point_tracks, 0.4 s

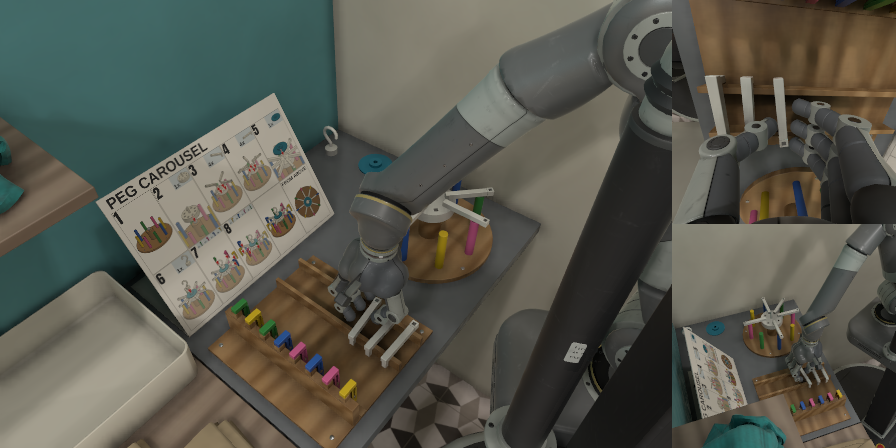R 60 153 975, -4 65 76, -76 -51 40, 17, tips 0 -21 175, 30 19 178, 0 19 178, -30 19 178. Base. Camera 847, -4 -70 -71
0: (374.1, 268.2, 0.884)
1: (375.9, 312.7, 0.967)
2: (360.1, 301.1, 0.982)
3: (0.000, -0.021, 0.175)
4: (0.030, 0.019, 0.178)
5: (0.000, 0.019, 0.178)
6: (-0.030, 0.019, 0.178)
base: (0.000, 0.000, 0.000)

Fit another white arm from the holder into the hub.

0: (374.2, 268.6, 0.885)
1: (374.1, 311.5, 0.970)
2: (362.0, 302.7, 0.981)
3: (0.000, -0.017, 0.175)
4: (0.030, 0.015, 0.178)
5: (0.000, 0.014, 0.178)
6: (-0.030, 0.013, 0.177)
base: (0.000, 0.000, 0.001)
